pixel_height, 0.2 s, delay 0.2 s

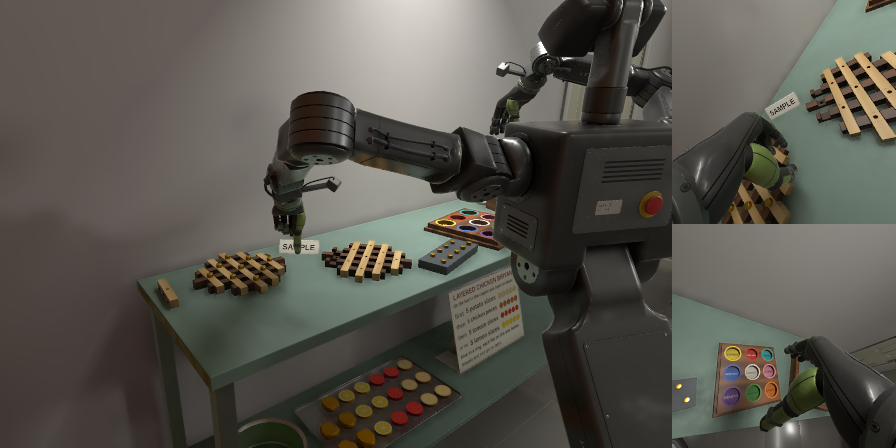R 476 156 1261, 0 100 1, -22 -1 98, 96, tips 15 -12 123, 21 106 124, 4 106 125, -13 107 122, -28 104 102. L -93 391 1000, 3 100 1, 9 0 -100, 16, tips 15 -25 124, 16 -69 125, 6 -43 74, -10 -40 66, -22 -39 59. Base. Camera 484, 0 32 95, 100 0 0

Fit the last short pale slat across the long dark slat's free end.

R504132328500500500500t500500500 L278246093500465501499t500500500i500500500m500500500r500500500l500500500 B500500500
